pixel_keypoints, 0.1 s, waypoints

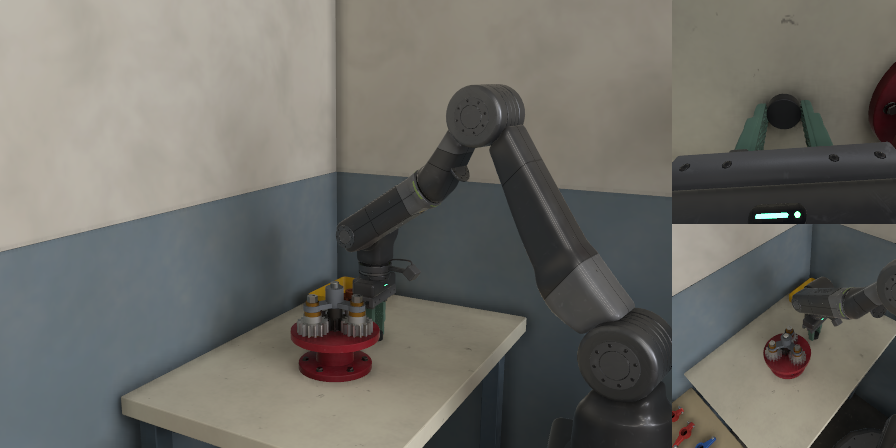R 81 227 1464, 0 98 21, -48 19 -86, 35. Base. Camera 1347, -1 -98 -21

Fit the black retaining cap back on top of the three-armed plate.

R538577500540657490535661511 B500499500
